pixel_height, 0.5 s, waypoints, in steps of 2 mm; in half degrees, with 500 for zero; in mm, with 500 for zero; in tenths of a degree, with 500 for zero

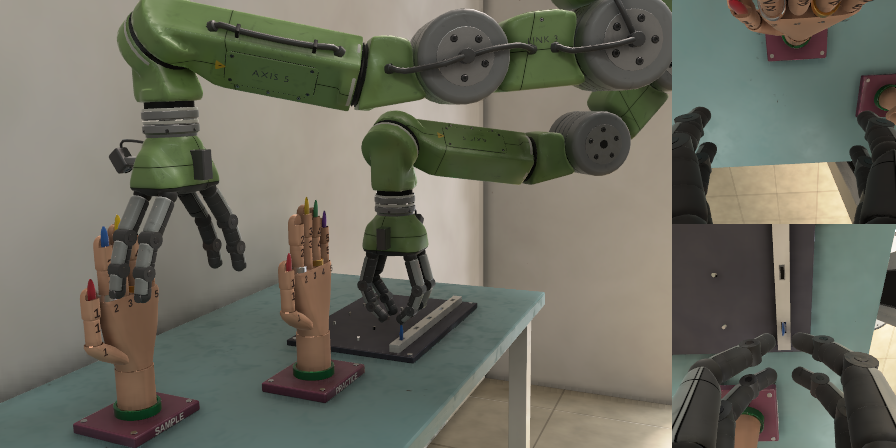R 82 313 1069, 0 100 0, 88 0 -47, 14, tips 18 -15 147, 18 15 146, -18 15 147, -18 -15 146. L -175 178 782, 1 100 0, 54 0 84, 126, tips 18 74 147, 18 -74 147, -18 -74 147, -18 74 147. Base. Camera 1185, -1 16 99, 100 3 0

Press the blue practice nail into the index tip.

R396320428500500500501t500500500i500500501m500500500r500500501 L181271504 B500500500
